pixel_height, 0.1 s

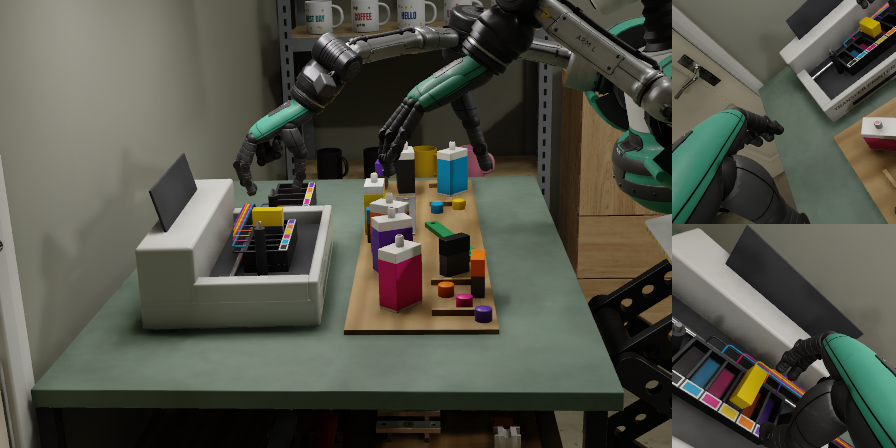R -114 378 1459, -2 100 0, -100 -2 -1, 54, tips 15 12 124, 24 82 126, 6 81 125, -10 42 58, -22 41 52. L 114 280 1158, 0 100 0, 100 0 -9, 96, tips 15 12 123, 21 -106 124, 4 -106 125, -13 -107 122, -28 -104 102. Base. Camera 528, -1 29 96, 100 4 0

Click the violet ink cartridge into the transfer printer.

R287168163500483499510t500496500i500504500m500505500r500499505l501498505 L436162247500500500500 B500500500
